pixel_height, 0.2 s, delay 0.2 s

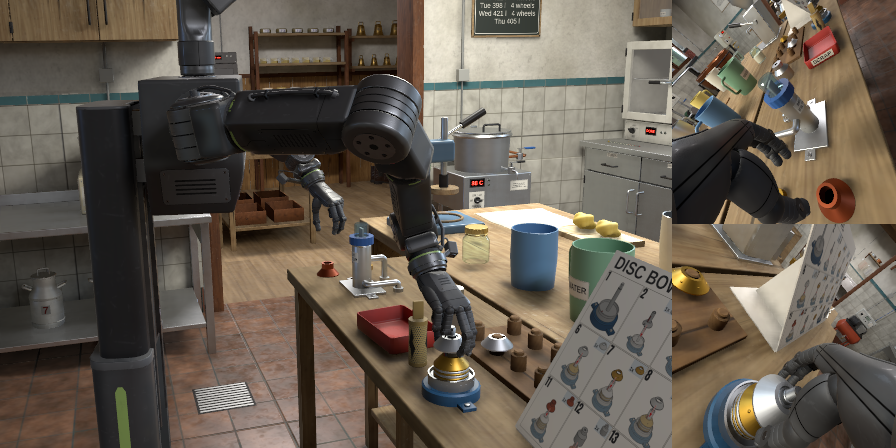R 178 457 1098, -3 100 -2, 49 -1 -87, 53, tips 13 6 105, 20 72 105, 5 72 105, -9 36 47, -18 35 42. L -31 424 1779, 0 100 0, -78 0 62, 44, tips 13 -11 105, 20 -68 106, 5 -68 105, -9 -34 56, -18 -33 50. Base. Camera 546, 0 23 97, 100 2 0

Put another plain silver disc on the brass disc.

R450356065500500500486t501509500i499495500m500496499r500500500l500500500 L326227122500500500501t500500500i500500500m500500500r500500500l500500500 B500500500
